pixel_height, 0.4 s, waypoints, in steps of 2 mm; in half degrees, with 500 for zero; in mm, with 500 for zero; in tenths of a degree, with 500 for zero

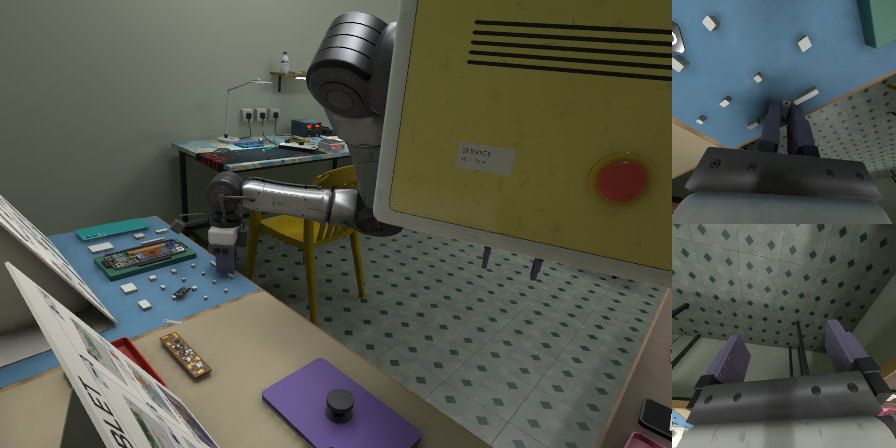R 434 402 843, 0 100 0, 92 0 -40, 94. L -208 446 829, 0 100 0, -1 0 100, 13. Base. Camera 1310, 3 37 93, 100 -9 0

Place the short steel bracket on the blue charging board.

R508266454 L226265431499500501497 B500500500
